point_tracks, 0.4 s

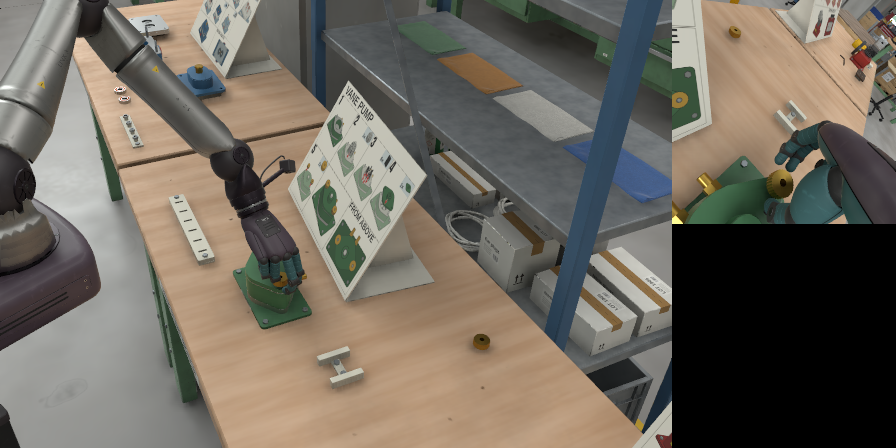R -101 100 1295, -1 81 59, 64 45 -62, 38, tips 15 20 124, 24 73 125, 6 73 125, -10 40 66, -22 39 60. Base. Camera 927, 1 -81 -59
0: (278.0, 224.9, 1.224)
1: (271.2, 269.6, 1.312)
2: (289.7, 285.2, 1.277)
3: (0.015, 0.020, 0.124)
4: (0.024, 0.073, 0.125)
5: (0.006, 0.073, 0.125)
6: (-0.010, 0.040, 0.066)
7: (-0.022, 0.039, 0.060)
base: (0.000, 0.000, 0.000)

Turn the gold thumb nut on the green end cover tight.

0: (277.2, 224.1, 1.225)
1: (264.6, 278.2, 1.291)
2: (295.8, 275.4, 1.298)
3: (0.015, 0.021, 0.124)
6: (-0.010, 0.040, 0.065)
7: (-0.021, 0.039, 0.060)
